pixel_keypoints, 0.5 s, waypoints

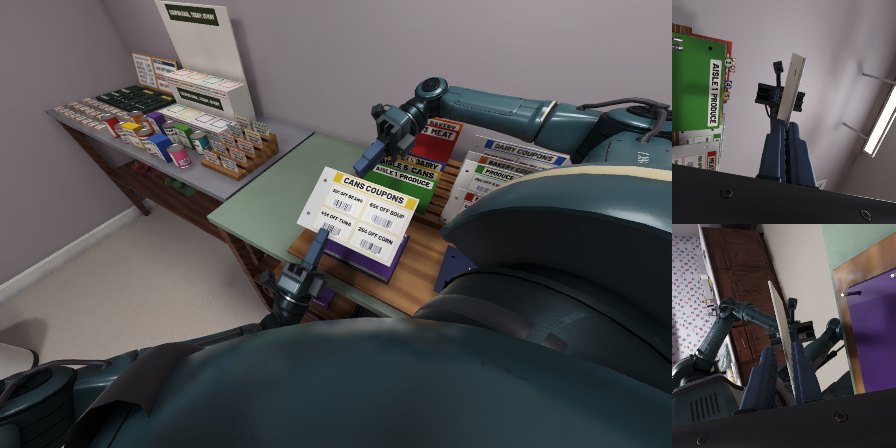R 53 -115 480, -70 71 0, 25 25 94, 16. L -25 23 464, 42 -90 12, -24 -24 -94, 2. Base. Head -35 49. Camera 514, 0 -66 -75

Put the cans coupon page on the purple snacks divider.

R559335511523401553527409549 L464596520490517550491520535
